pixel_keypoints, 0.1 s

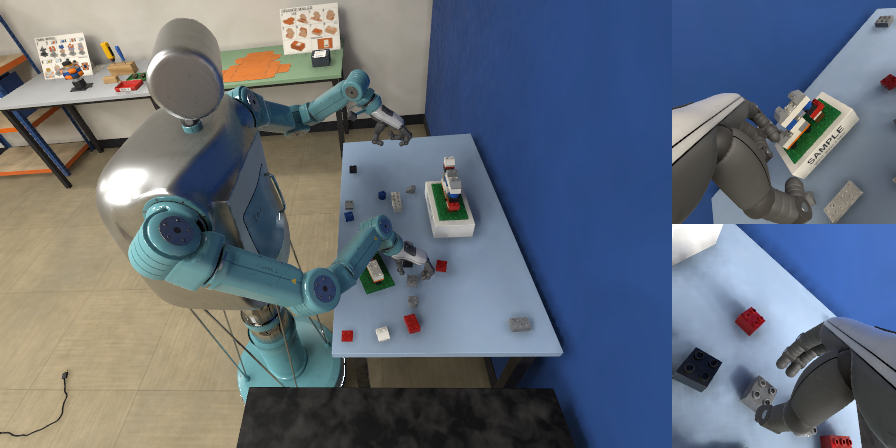R 233 148 1059, 11 70 70, 97 7 -23, 48, tips 15 15 124, 21 78 125, 4 78 125. L 178 -249 1123, 11 70 71, -97 -7 22, 31, tips 16 -15 107, 16 -79 108, 6 -44 74. Base. Camera 926, -11 -70 -70

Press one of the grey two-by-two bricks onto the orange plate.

R577532500565570499585573501t500500500i500500500m500500500 L554332500548383499561384501t500500500i500500500m500500500 B500500500
